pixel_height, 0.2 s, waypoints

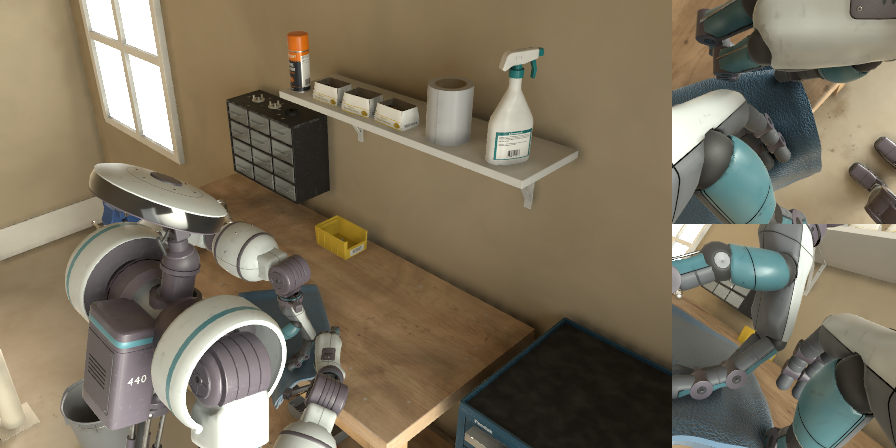R -51 1203 1360, 7 74 66, 7 -67 74, 45, tips 21 26 153, 30 91 155, 6 91 155. L -181 1199 1345, -57 77 -29, -69 -64 -35, 58, tips 21 -19 153, 30 -96 155, 6 -99 154. Camera 1255, -1 50 86, 100 3 0

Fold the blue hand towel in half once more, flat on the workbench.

R329355051500500500504t499497500i500500500m500500500 L279358057500500500501t500499500i500500500m501497501
